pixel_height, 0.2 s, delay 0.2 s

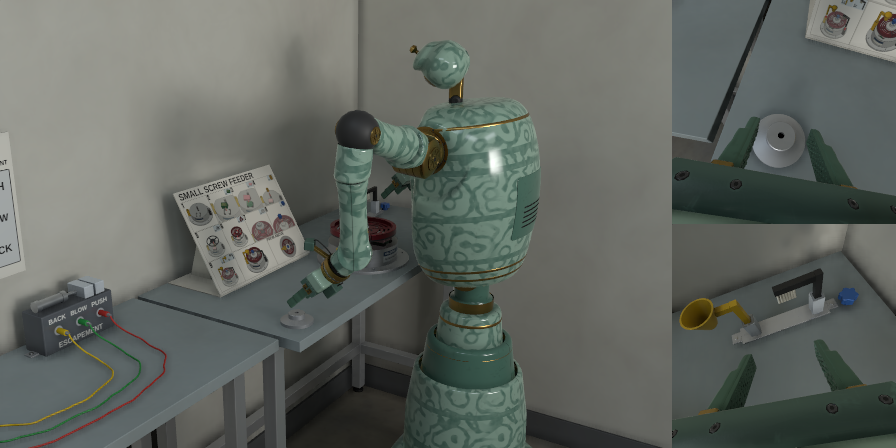R 191 667 2562, -55 70 47, 65 0 76, 69. L -86 714 1734, -62 68 40, 54 0 84, 57. Base. Camera 784, 0 29 96, 100 0 0

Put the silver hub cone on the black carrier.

R391192116 L296310030 B500500500
